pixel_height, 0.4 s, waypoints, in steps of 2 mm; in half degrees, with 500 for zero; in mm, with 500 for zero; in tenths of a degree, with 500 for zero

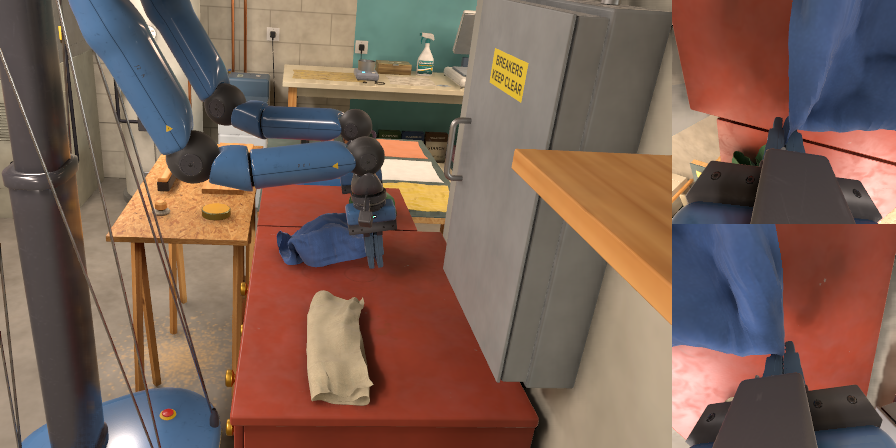R 116 560 1111, 18 98 1, 98 -18 6, 6. L 104 559 1335, 18 98 1, -98 18 -5, 6. Base. Camera 1530, 2 40 92, 100 -6 0

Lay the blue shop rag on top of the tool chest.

R388269474500501503499 L376225474499500504499 B500500500
